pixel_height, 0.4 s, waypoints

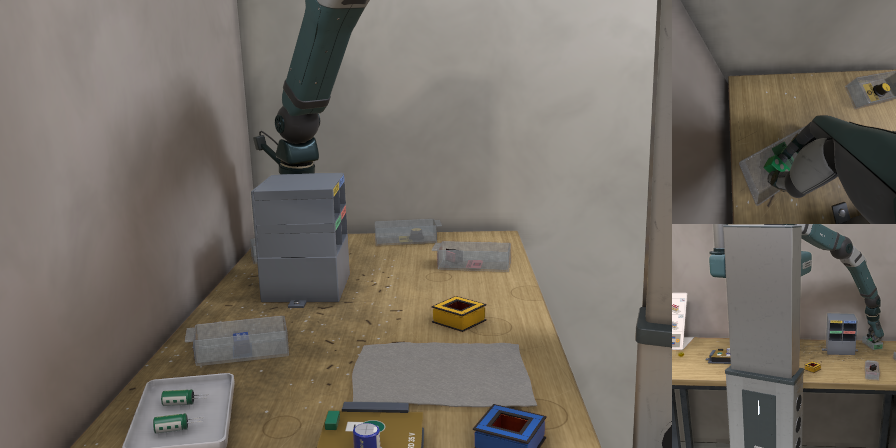R -133 357 1297, -58 79 -21, 62 59 52, 5, tips 15 33 124, 16 60 125, 7 45 63. Base. Camera 386, -1 24 97, 100 6 0

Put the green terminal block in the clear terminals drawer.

R275245026500500500504t500498500i500503500m500499500 B500500500
